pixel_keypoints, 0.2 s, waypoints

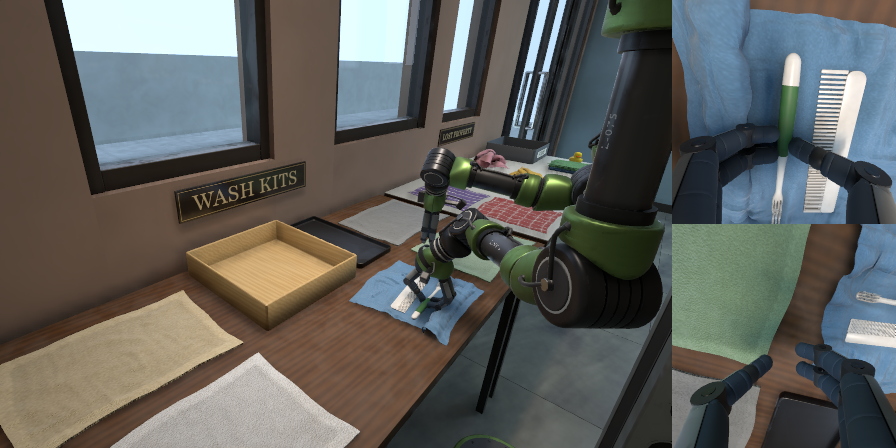R 271 36 1086, -4 91 40, -33 37 -87, 24, tips 0 -21 145, 12 21 147, -12 20 146. L 223 196 919, -6 91 42, -82 -29 50, 8, tips 0 13 130, 12 -13 131, -12 -12 130. Base. Camera 546, 4 -91 -41

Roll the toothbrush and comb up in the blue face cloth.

R597459499592513495590520502t500500500i500500500m500500500 L597554500584614498593619502t500500500i500501500m500503500 B500500500
